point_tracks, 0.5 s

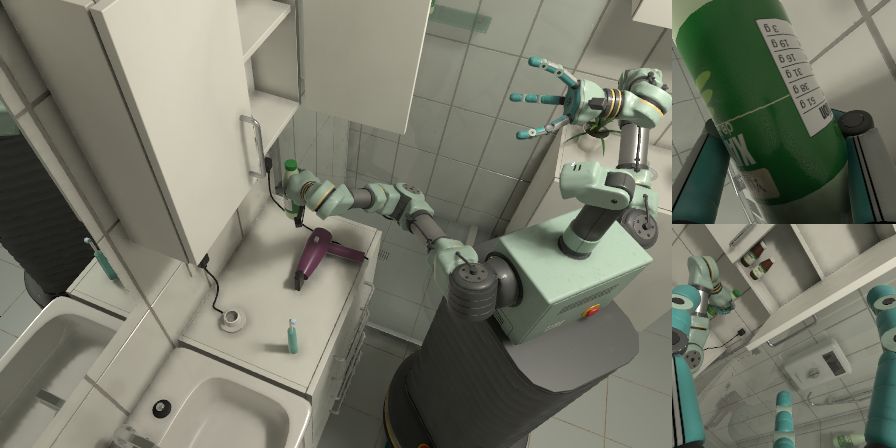R 393 -261 995, -99 -10 12, 12 -97 22, 142, tips 0 -82 147, 71 41 147, -71 41 147. L -130 -121 1326, -44 -28 85, -86 39 -32, 1, tips 0 9 141, 0 -7 139, 8 4 131. Camera 2144, 3 -60 -80
0: (583.7, 101.3, 0.981)
1: (522.0, 133.6, 0.977)
2: (524.5, 63.0, 1.014)
3: (0.000, -0.082, 0.147)
4: (0.071, 0.041, 0.147)
5: (-0.071, 0.041, 0.147)
10: (305.1, 188.7, 1.224)
11: (284.9, 180.8, 1.323)
12: (291.6, 178.2, 1.330)
13: (0.000, 0.009, 0.141)
14: (0.000, -0.007, 0.139)
15: (0.008, 0.004, 0.131)

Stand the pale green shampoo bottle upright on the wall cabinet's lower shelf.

0: (584.3, 101.3, 0.981)
1: (522.6, 133.5, 0.977)
2: (525.1, 62.9, 1.014)
10: (330.7, 143.6, 1.132)
11: (295.7, 143.8, 1.213)
12: (305.1, 137.2, 1.228)
13: (0.001, -0.012, 0.126)
14: (-0.011, 0.021, 0.118)
15: (-0.009, -0.005, 0.146)
